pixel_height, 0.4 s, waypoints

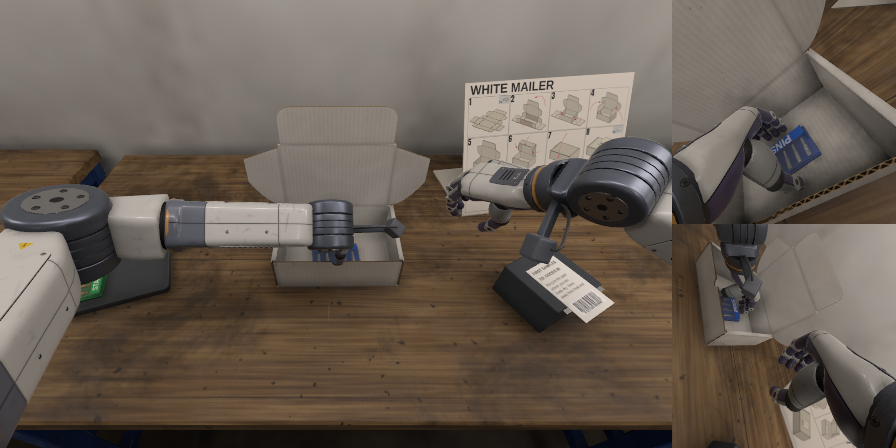R 226 376 394, 10 93 34, -72 -17 67, 36, tips 15 21 124, 21 72 125, 4 72 125, -13 73 122, -27 74 109. L 6 529 444, 0 100 3, 1 3 -100, 74, tips 15 -1 125, 21 -90 126, 4 -89 126, -12 -89 121, -27 -93 108. Base. Head 0 45. Camera 547, 0 71 71, 100 0 0

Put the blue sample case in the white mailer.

R468216170500500500499t500500500i500500500m499499500l500500500 L338247032500500500504t500504499i500501500m500498500r500499500l500501500 B500499500
